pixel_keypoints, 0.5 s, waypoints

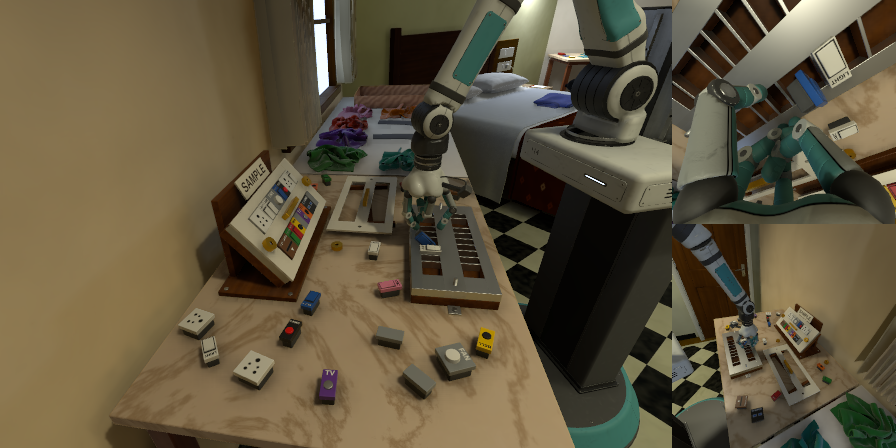R 210 -2 857, 4 85 52, -98 -6 18, 32, tips 0 -44 147, -20 7 91, 8 11 147, -9 11 147, 14 4 118. Base. Camera 1294, -5 -86 -51

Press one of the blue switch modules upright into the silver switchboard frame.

R590415474594484482576485471t500501499i500500502m501501500r499500500l503501496
